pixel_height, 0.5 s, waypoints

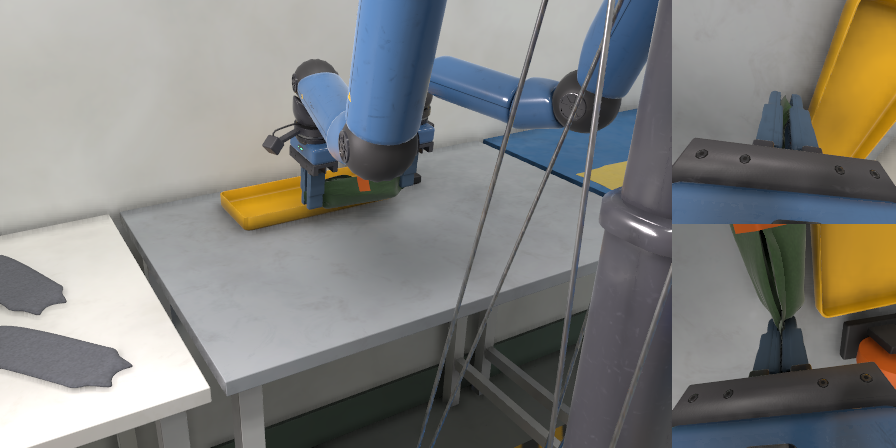R 134 508 1247, -5 100 8, -48 -10 87, 6. L -44 509 1148, -5 100 9, -48 -10 87, 10. Base. Camera 574, 0 44 90, 100 0 0

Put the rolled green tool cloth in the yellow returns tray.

R360164067509498505499 L269184067509498506495 B500500500
